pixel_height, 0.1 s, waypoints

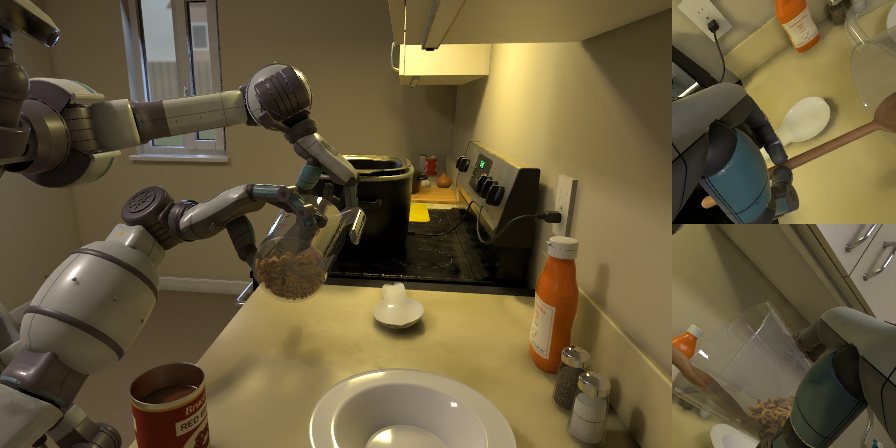R -65 205 613, 73 54 -42, 51 -84 -19, 101, tips 22 -1 153, 30 123 155, 6 119 154. L -21 219 830, -15 99 5, -98 -15 11, 0, tips 25 -45 133, 27 -68 135, 9 -55 79. Camera 393, 0 26 97, 100 0 0

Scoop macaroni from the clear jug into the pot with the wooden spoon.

R290252186500500500486t501530500i500485503m500489500 L322228169501499500500t503484493i504518487m500500501
